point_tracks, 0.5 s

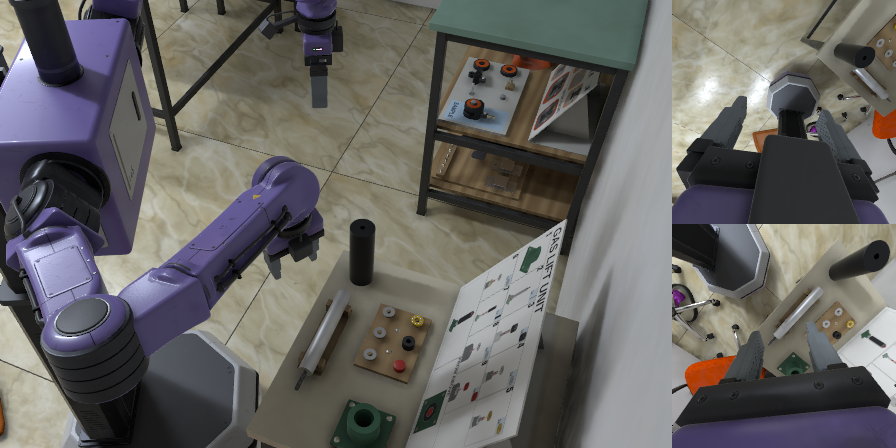R -71 59 1112, -1 52 86, 86 -44 27, 56. L -33 -263 1285, 1 69 73, 6 73 -68, 94. Base. Camera 1106, -1 -68 -73
0: (287.7, 221.0, 1.010)
1: (270.8, 269.6, 1.102)
2: (311.5, 248.7, 1.123)
10: (315.7, 26.9, 1.197)
11: (318.8, 102.1, 1.246)
12: (316.4, 66.6, 1.324)
base: (0.000, 0.000, 0.000)

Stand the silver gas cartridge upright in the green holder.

0: (301.7, 255.8, 1.061)
1: (286.2, 288.2, 1.167)
2: (330.1, 281.9, 1.168)
10: (315.6, 26.9, 1.197)
11: (318.8, 102.1, 1.246)
12: (316.4, 66.6, 1.324)
